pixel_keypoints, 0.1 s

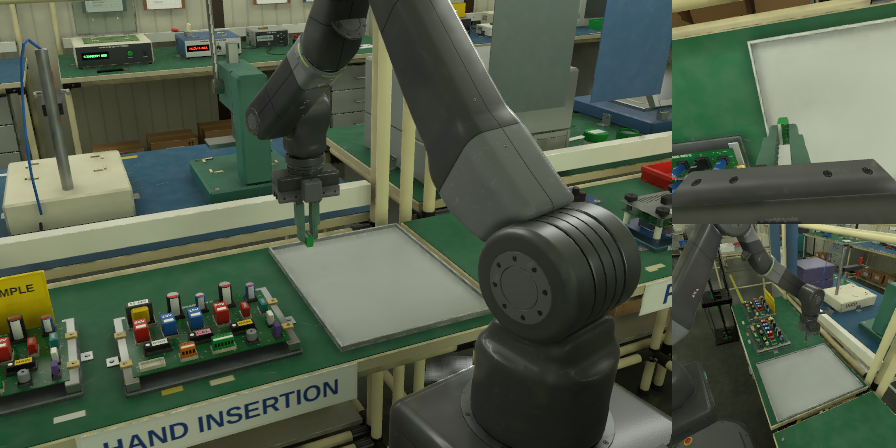R -52 16 1160, 1 91 41, 94 -15 30, 13. Camera 588, -1 -91 -42

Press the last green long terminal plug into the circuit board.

R454422469451519470461515470
